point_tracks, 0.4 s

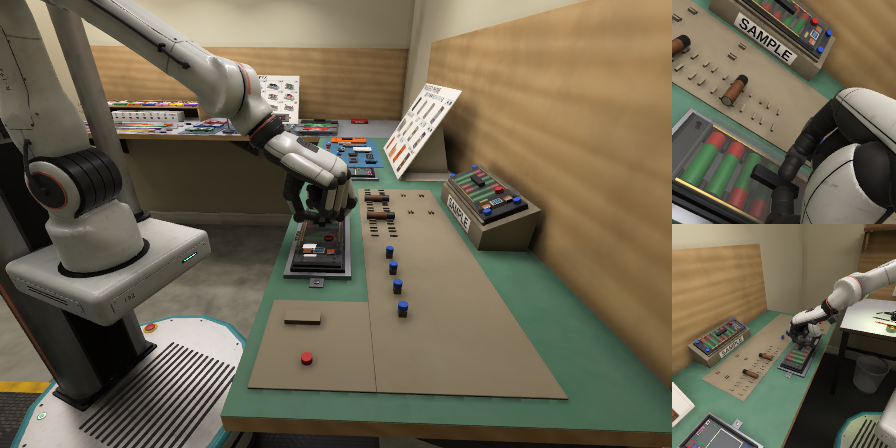R -24 1 611, 5 88 47, 100 -1 -9, 0, tips 24 49 154, 26 78 156, 9 63 89, -14 60 80, -31 59 73. Base. Camera 1143, 1 -89 -46
0: (318.5, 165.7, 0.555)
1: (318.2, 223.7, 0.612)
2: (328.1, 223.6, 0.610)
3: (0.024, 0.049, 0.154)
4: (0.026, 0.078, 0.156)
5: (0.009, 0.063, 0.089)
6: (-0.014, 0.060, 0.080)
7: (-0.031, 0.059, 0.073)
base: (0.000, 0.000, 0.000)

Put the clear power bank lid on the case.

0: (318.1, 168.1, 0.557)
1: (317.7, 225.7, 0.614)
2: (327.7, 225.6, 0.612)
3: (0.025, 0.062, 0.148)
4: (0.028, 0.066, 0.150)
7: (-0.030, 0.059, 0.072)
